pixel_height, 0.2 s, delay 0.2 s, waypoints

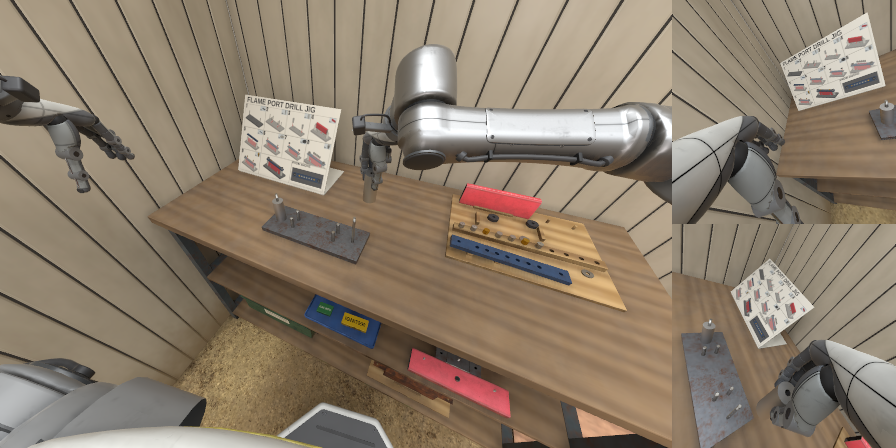R 82 283 442, 0 100 0, -17 0 99, 23, tips 15 29 134, 25 68 136, 7 68 135, -11 47 60. L -458 232 400, 0 100 0, 12 0 -99, 104, tips 9 10 133, 25 -112 135, 6 -113 135, -11 -113 131. Base. Camera 515, 0 69 72, 100 0 0

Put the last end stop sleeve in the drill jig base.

R358182224500501500486t500521494i498489497m500491497r500499500 L106167283500501500500 B500500500
